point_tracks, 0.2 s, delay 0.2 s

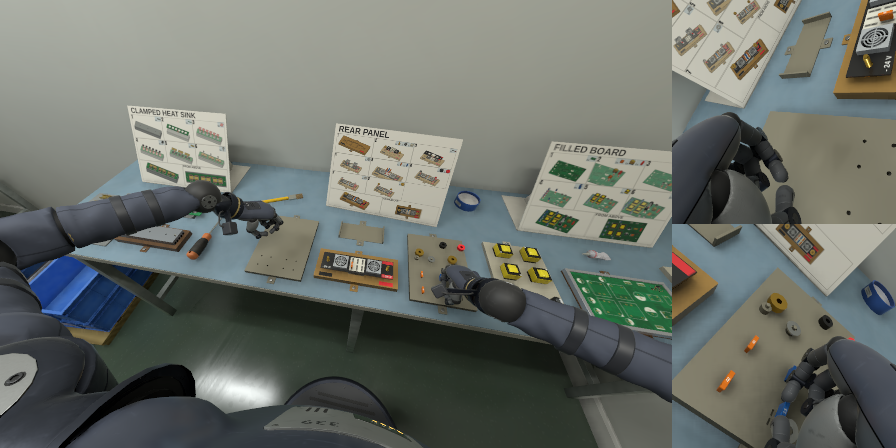R 304 190 629, 0 66 75, 13 -75 65, 5, tips 18 32 107, 19 60 108, 7 43 67, -10 41 60, -21 40 54. L -203 31 680, 0 66 75, -82 43 -37, 0, tips 18 -37 107, 19 -56 108, 6 -43 74, -10 -40 66, -22 -39 60. Base. Camera 1427, 0 -66 -76
0: (461.6, 269.1, 0.538)
1: (444.2, 294.9, 0.620)
2: (442.5, 286.4, 0.637)
3: (0.018, 0.032, 0.107)
4: (0.019, 0.060, 0.108)
5: (0.007, 0.043, 0.067)
6: (-0.010, 0.041, 0.060)
7: (-0.021, 0.040, 0.054)
10: (257.9, 204.9, 0.589)
11: (265.2, 234.7, 0.676)
12: (271.3, 231.8, 0.684)
13: (0.018, -0.037, 0.107)
14: (0.019, -0.056, 0.108)
15: (0.006, -0.043, 0.074)
16: (-0.010, -0.040, 0.066)
17: (-0.022, -0.039, 0.060)
base: (0.000, 0.000, 0.000)

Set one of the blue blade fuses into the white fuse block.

0: (462.9, 267.4, 0.532)
1: (445.0, 292.8, 0.616)
2: (443.6, 286.0, 0.629)
3: (0.018, 0.034, 0.105)
4: (0.019, 0.057, 0.106)
5: (0.007, 0.044, 0.065)
6: (-0.010, 0.041, 0.058)
7: (-0.021, 0.040, 0.053)
10: (257.9, 205.0, 0.590)
11: (265.2, 234.8, 0.676)
12: (271.3, 231.8, 0.684)
14: (0.018, -0.057, 0.108)
15: (0.006, -0.043, 0.073)
16: (-0.010, -0.040, 0.065)
17: (-0.021, -0.039, 0.059)
